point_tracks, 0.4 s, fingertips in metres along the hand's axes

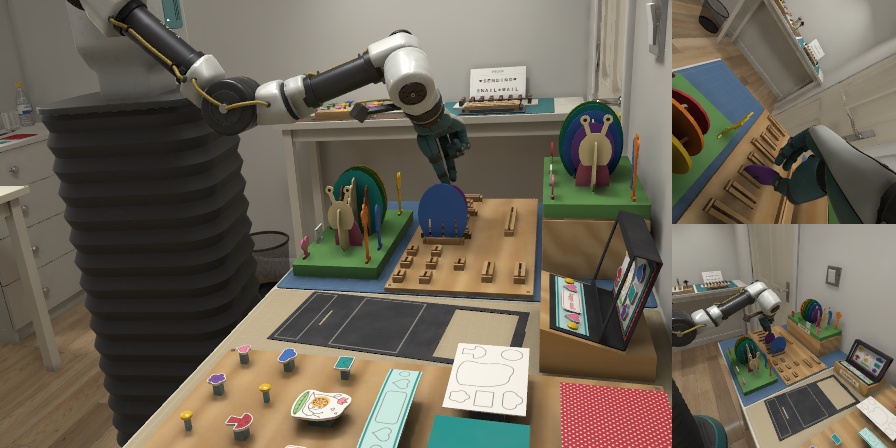R 198 -84 1123, 35 90 25, 28 -36 89, 12, tips 15 34 124, 23 60 125, 6 61 125, -10 41 66, -21 39 60. Base. Camera 383, -9 -95 -31
0: (424.6, 113.1, 1.093)
1: (444.2, 179.0, 1.109)
2: (446.5, 173.8, 1.138)
3 thumb: (0.015, 0.034, 0.124)
4 index: (0.023, 0.060, 0.125)
5 middle: (0.006, 0.061, 0.125)
6 ring: (-0.010, 0.041, 0.066)
7 little: (-0.021, 0.039, 0.060)
base: (0.000, 0.000, 0.000)

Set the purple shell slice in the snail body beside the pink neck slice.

0: (425.7, 122.9, 1.098)
1: (445.3, 188.4, 1.114)
2: (447.5, 183.0, 1.142)
3 thumb: (0.015, 0.033, 0.125)
4 index: (0.023, 0.061, 0.125)
